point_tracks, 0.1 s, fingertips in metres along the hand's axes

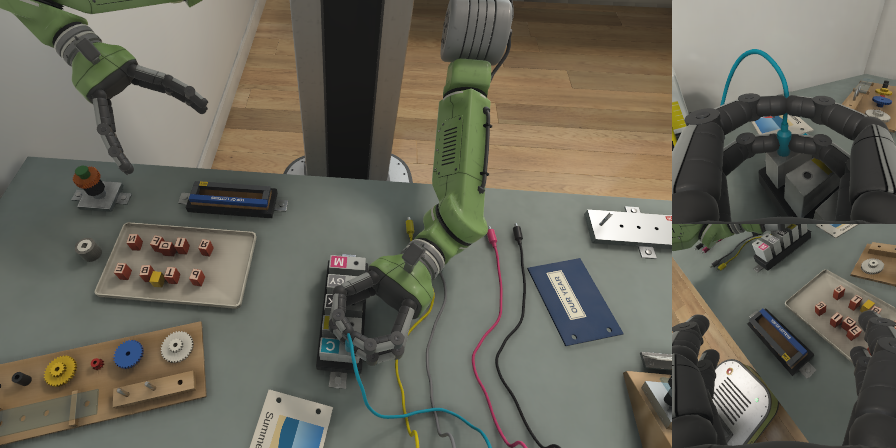R -266 -139 660, 66 73 20, -69 68 -23, 126, tips 18 -74 147, 18 74 147, -18 74 147, -18 -74 147. L 13 154 547, -67 62 -42, -75 -56 36, 0, tips 19 7 131, 18 -4 131, -18 -10 130, -18 11 130. Base. Camera 625, -1 -55 -84
0: (101.5, 69.5, 0.637)
1: (197.8, 102.5, 0.677)
2: (122.9, 163.2, 0.644)
3 thumb: (0.018, -0.074, 0.147)
4 index: (0.018, 0.074, 0.147)
5 middle: (-0.018, 0.074, 0.147)
6 ring: (-0.018, -0.074, 0.147)
10: (402.0, 280.7, 0.597)
11: (339.2, 339.3, 0.551)
12: (351.1, 349.7, 0.543)
13 thumb: (0.019, 0.007, 0.131)
14 index: (0.018, -0.004, 0.131)
15 middle: (-0.018, -0.010, 0.130)
16 ring: (-0.018, 0.011, 0.130)
base: (0.000, 0.000, 0.000)

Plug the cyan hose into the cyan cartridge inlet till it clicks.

0: (101.6, 69.5, 0.637)
1: (197.8, 102.6, 0.677)
2: (122.9, 163.2, 0.644)
10: (402.0, 281.1, 0.598)
11: (339.3, 339.6, 0.551)
12: (351.2, 350.0, 0.544)
13 thumb: (0.019, -0.015, 0.111)
14 index: (0.018, 0.028, 0.100)
15 middle: (-0.018, 0.021, 0.104)
16 ring: (-0.018, -0.021, 0.104)
